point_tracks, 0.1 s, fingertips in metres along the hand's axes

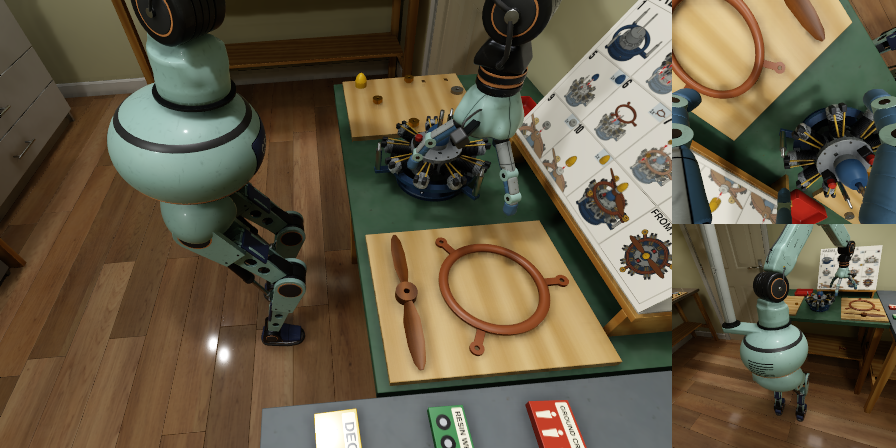R 222 -86 626, 3 67 74, -33 -70 64, 142, tips 0 -97 136, 83 47 138, -81 47 138. Base. Camera 1342, -4 -67 -74
0: (490.7, 104.8, 0.536)
1: (500.5, 203.5, 0.574)
2: (445.2, 142.7, 0.677)
3 thumb: (0.000, -0.097, 0.136)
4 index: (0.083, 0.047, 0.138)
5 middle: (-0.081, 0.047, 0.138)
base: (0.000, 0.000, 0.000)

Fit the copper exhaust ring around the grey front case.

0: (509.4, 129.9, 0.502)
1: (523.5, 231.4, 0.541)
2: (453.1, 165.8, 0.641)
3 thumb: (0.000, -0.101, 0.134)
4 index: (0.087, 0.051, 0.134)
5 middle: (-0.087, 0.051, 0.134)
